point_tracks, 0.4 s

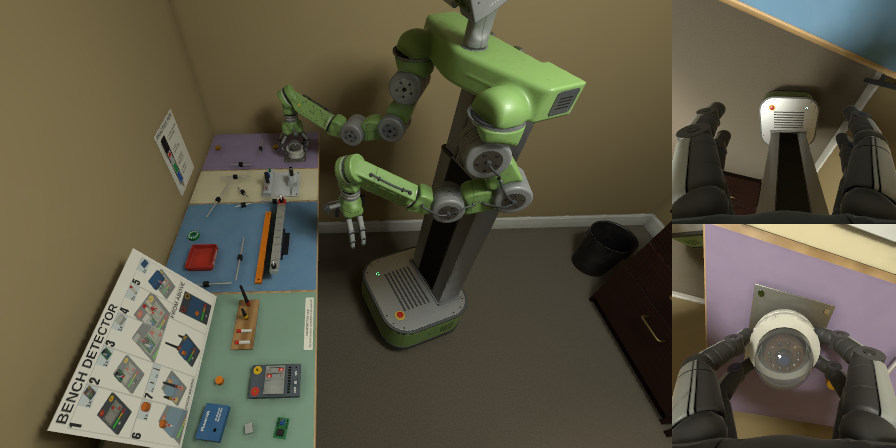R -190 -350 1579, 1 67 74, -95 23 -19, 65, tips 19 -41 146, 18 41 146, -18 41 147, -18 -40 146. L 46 12 1159, 1 67 74, -34 -70 63, 126, tips 18 74 147, 18 -74 147, -18 -74 147, -18 74 147. Base. Camera 974, -1 -67 -74
0: (291.0, 124.3, 1.489)
1: (302.8, 145.5, 1.587)
2: (284.8, 149.0, 1.570)
3: (0.019, -0.041, 0.146)
4: (0.018, 0.041, 0.146)
5: (-0.018, 0.041, 0.147)
6: (-0.018, -0.040, 0.146)
10: (349.1, 201.2, 1.070)
11: (340.8, 212.0, 1.205)
12: (356.8, 242.3, 1.113)
13: (0.018, 0.074, 0.147)
14: (0.018, -0.074, 0.147)
15: (-0.018, -0.074, 0.147)
16: (-0.018, 0.074, 0.147)
base: (0.000, 0.000, 0.000)

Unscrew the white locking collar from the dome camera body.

0: (291.1, 124.1, 1.489)
1: (297.7, 143.1, 1.599)
2: (289.8, 151.2, 1.557)
3: (0.018, -0.017, 0.141)
4: (0.018, 0.008, 0.138)
5: (-0.018, 0.006, 0.137)
6: (-0.018, -0.007, 0.138)
10: (349.2, 201.3, 1.070)
11: (340.8, 212.0, 1.205)
12: (356.8, 242.4, 1.113)
